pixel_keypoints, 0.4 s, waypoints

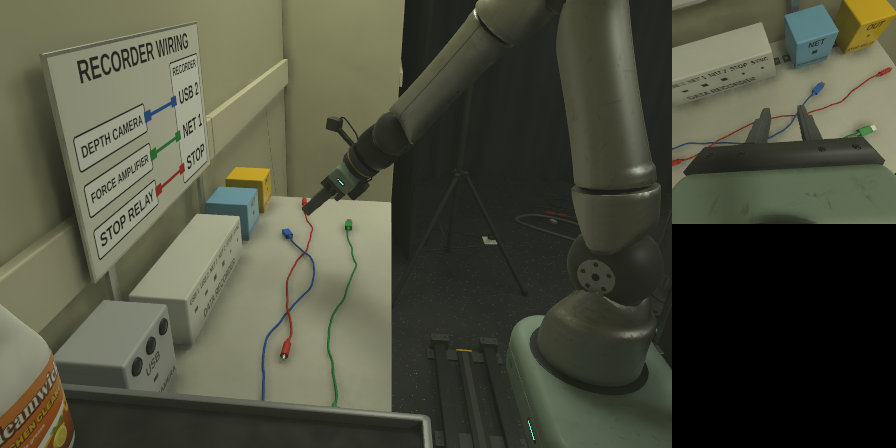R -44 -40 1003, -67 54 52, 33 -41 85, 38. Base. Camera 537, 2 -90 -44

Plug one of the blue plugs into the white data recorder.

R490428520455477557472467537 B500500500
